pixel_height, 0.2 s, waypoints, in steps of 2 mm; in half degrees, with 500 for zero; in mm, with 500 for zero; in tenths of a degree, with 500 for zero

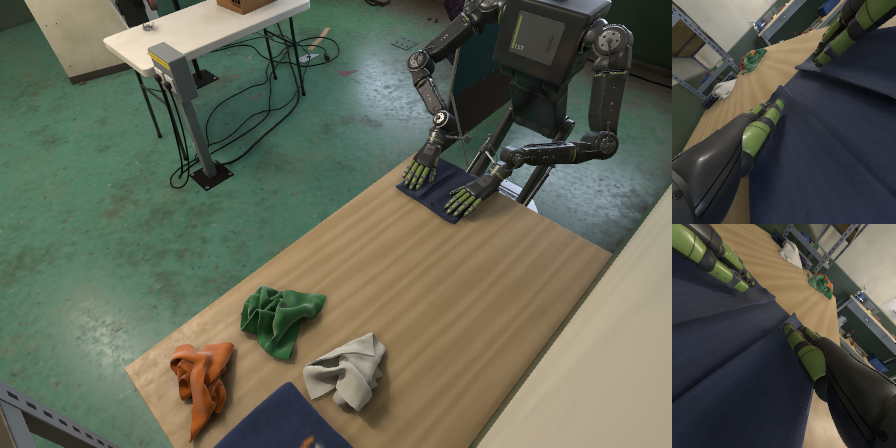R 282 1075 1130, -10 98 -15, -56 -18 -81, 29, tips 56 104 75, 27 143 97, 6 153 102, -18 145 98, -40 123 85. L 409 1078 991, -18 98 -12, 84 21 49, 29, tips 56 -104 74, 27 -144 97, 5 -153 103, -18 -145 97, -40 -123 85. Base. Camera 1849, -3 76 65, 100 5 0

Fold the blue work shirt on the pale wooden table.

R420184384504500497496t499500500i500500501m497493508r500500499l500500500 L462211382502500497496t501501500i500500500m499507507r500500500l500500500
